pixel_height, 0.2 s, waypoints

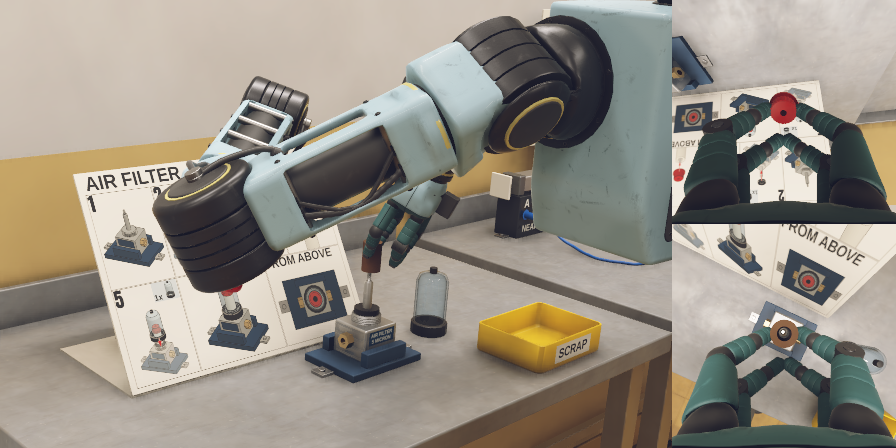R 94 418 1365, -38 91 14, 35 0 94, 19, tips 18 -17 131, 19 18 131, -19 6 127, -19 -6 127. L -113 398 1210, -24 93 28, -81 -4 -58, 20, tips 18 18 131, 19 -19 131, -19 -6 127, -19 5 127. Base. Camera 585, 2 27 96, 100 -6 0

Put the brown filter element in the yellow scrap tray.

R405230197500503500485t500514495i500479491m500492496r500508496 L225263187500500500485t500486495i501525489m500509496r500490495 B500500500
